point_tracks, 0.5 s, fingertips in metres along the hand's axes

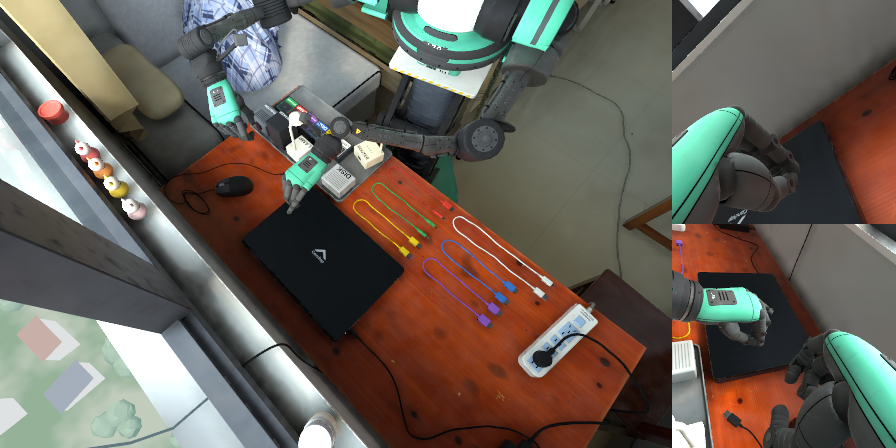R -209 -237 858, 39 36 84, 10 90 -43, 13, tips 17 27 106, 17 66 108, 6 43 74, -10 40 66, -22 39 60. L -119 -71 900, -27 65 71, 65 -42 63, 0, tips 15 -41 124, 21 -51 126, 4 -50 125, -13 -51 122, -28 -97 106. Base. Camera 878, -3 -41 -91
0: (220.9, 97.8, 0.757)
1: (252.9, 124.9, 0.865)
2: (252.8, 134.9, 0.851)
3 thumb: (0.017, 0.027, 0.106)
4 index: (0.017, 0.066, 0.108)
5 middle: (0.006, 0.043, 0.074)
6 ring: (-0.010, 0.040, 0.066)
7 little: (-0.022, 0.039, 0.060)
10: (299.1, 161.2, 0.814)
11: (293.1, 195.0, 0.906)
12: (287.7, 197.8, 0.893)
13 thumb: (0.015, -0.041, 0.124)
14 index: (0.021, -0.051, 0.126)
15 middle: (0.004, -0.050, 0.125)
16 ring: (-0.013, -0.051, 0.122)
17 little: (-0.028, -0.097, 0.106)
base: (0.000, 0.000, 0.000)

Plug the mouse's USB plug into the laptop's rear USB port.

0: (233.9, 127.8, 0.851)
1: (261.7, 148.5, 0.959)
2: (261.6, 158.0, 0.945)
3 thumb: (0.017, 0.027, 0.107)
5 middle: (0.006, 0.044, 0.074)
6 ring: (-0.010, 0.040, 0.065)
7 little: (-0.021, 0.039, 0.059)
10: (299.6, 166.9, 0.839)
11: (293.7, 199.1, 0.931)
12: (288.3, 201.8, 0.918)
13 thumb: (0.016, -0.044, 0.123)
14 index: (0.021, -0.048, 0.125)
16 ring: (-0.013, -0.052, 0.122)
17 little: (-0.027, -0.090, 0.108)
